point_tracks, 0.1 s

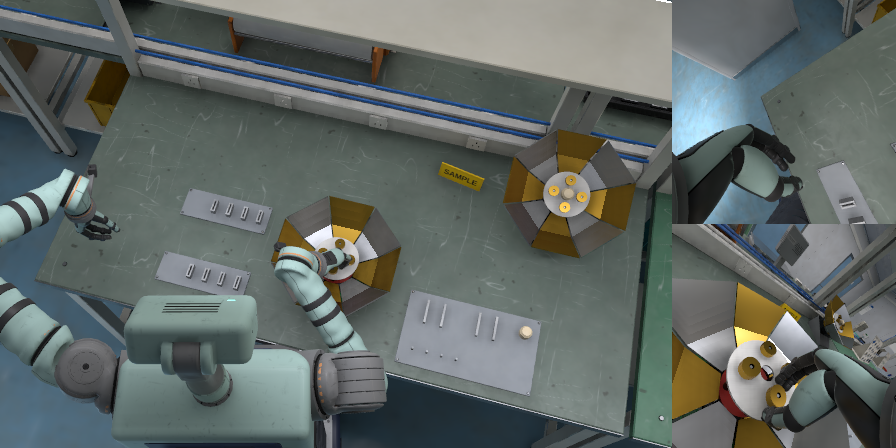R -8 106 1716, 2 41 91, 86 -47 19, 31, tips 13 17 104, 20 61 106, 5 60 105. L -522 17 1648, 61 34 72, 79 -38 -48, 16, tips 13 -25 105, 20 -54 105, 6 -54 106. Base. Camera 1718, -1 -41 -91
0: (330.0, 248.5, 1.606)
1: (322.4, 272.3, 1.711)
2: (340.6, 262.0, 1.721)
3: (0.013, 0.017, 0.104)
4: (0.020, 0.061, 0.106)
5: (0.005, 0.060, 0.105)
10: (64.2, 212.4, 1.562)
11: (114.8, 227.4, 1.639)
12: (104.9, 233.4, 1.657)
13: (0.013, -0.025, 0.105)
14: (0.020, -0.054, 0.105)
15: (0.006, -0.054, 0.106)
base: (0.000, 0.000, 0.000)

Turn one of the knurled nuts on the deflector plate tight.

0: (329.4, 248.4, 1.603)
1: (323.8, 273.9, 1.706)
2: (338.8, 259.2, 1.720)
5: (0.005, 0.061, 0.105)
10: (64.2, 212.4, 1.562)
11: (114.9, 227.4, 1.639)
12: (104.8, 233.4, 1.657)
14: (0.020, -0.053, 0.105)
